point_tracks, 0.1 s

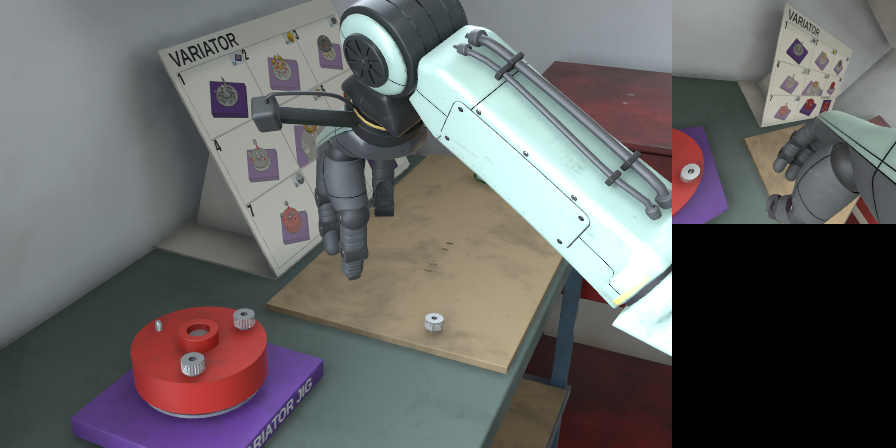R 11 24 752, 0 90 43, -14 -43 89, 28, tips 19 33 148, 31 79 149, 8 80 150, -13 49 79. Camera 1278, 0 -90 -43
0: (347.3, 127.8, 0.700)
1: (350.4, 259.6, 0.730)
2: (343.0, 236.7, 0.773)
3: (0.019, 0.033, 0.148)
4: (0.031, 0.079, 0.149)
5: (0.008, 0.080, 0.150)
6: (-0.013, 0.049, 0.079)

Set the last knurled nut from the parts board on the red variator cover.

0: (378.6, 123.1, 0.713)
1: (383.9, 252.3, 0.744)
2: (368.1, 231.0, 0.785)
3: (0.019, 0.032, 0.148)
6: (-0.013, 0.048, 0.079)
